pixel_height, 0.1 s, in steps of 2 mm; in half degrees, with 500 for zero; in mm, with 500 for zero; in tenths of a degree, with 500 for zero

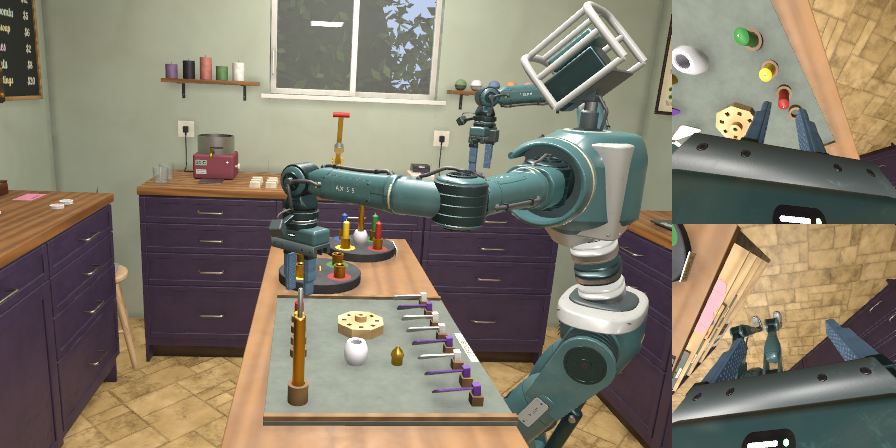R 454 228 1725, 0 100 0, 58 0 81, 110. L -55 384 1029, 1 100 -2, -77 2 63, 36. Base. Camera 1368, 1 24 97, 100 -4 0

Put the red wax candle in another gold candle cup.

L299286490500499500500 B500500500
